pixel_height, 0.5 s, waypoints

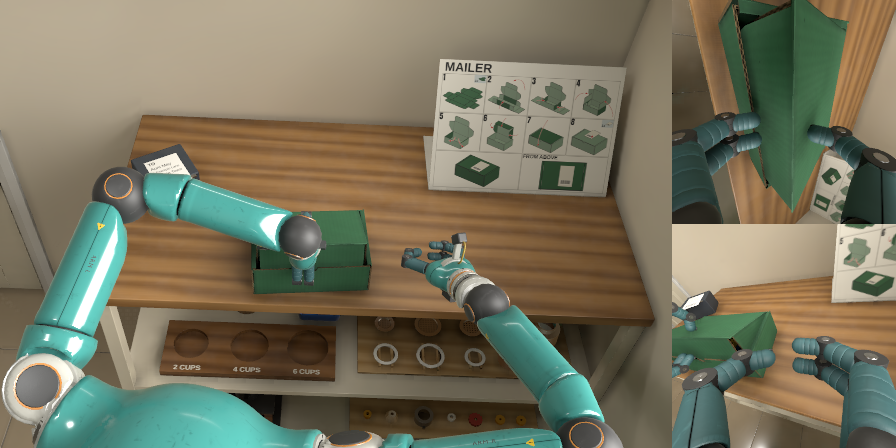R 216 1081 925, -33 41 85, 94 18 28, 16, tips 0 -17 129, 12 16 130, -12 16 131. L -10 1124 950, 3 82 57, 2 -57 82, 46, tips 0 32 131, 12 -31 132, -12 -30 132. Base. Camera 1234, 3 74 67, 100 -4 0

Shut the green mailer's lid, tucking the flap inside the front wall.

R422249152500500500501t500500500i500499500m500500500 L304256103476499502501t500500498i500500498m500499499 B500500500
